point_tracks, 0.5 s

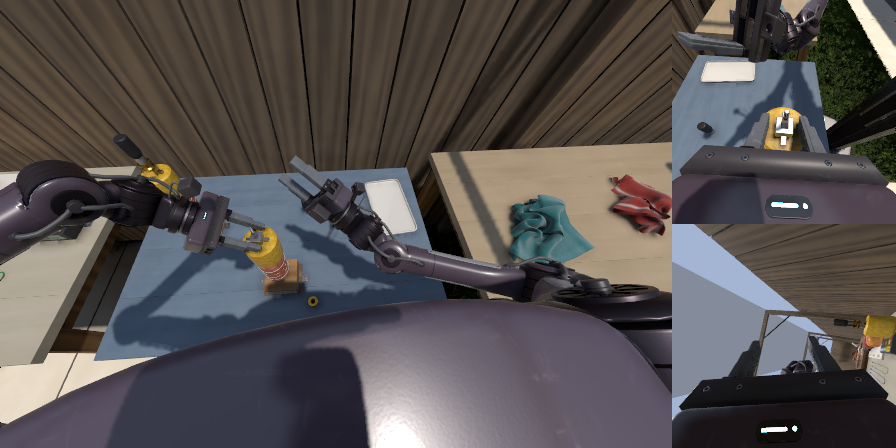R -91 -104 451, -76 -59 -27, -47 21 86, 68. L -173 27 485, 78 30 55, 2 86 -51, 41. Base. Camera 740, 0 -51 -86
0: (335.1, 207.8, 0.484)
1: (297.0, 161.7, 0.414)
2: (283.8, 179.7, 0.489)
10: (192.9, 218.1, 0.419)
11: (253.0, 248.6, 0.470)
12: (257.5, 223.4, 0.501)
base: (0.000, 0.000, 0.000)

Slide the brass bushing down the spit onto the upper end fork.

0: (343.5, 217.4, 0.503)
1: (299.4, 185.8, 0.432)
2: (292.0, 196.0, 0.511)
10: (161.6, 212.6, 0.405)
11: (227.4, 244.7, 0.455)
12: (233.4, 217.4, 0.488)
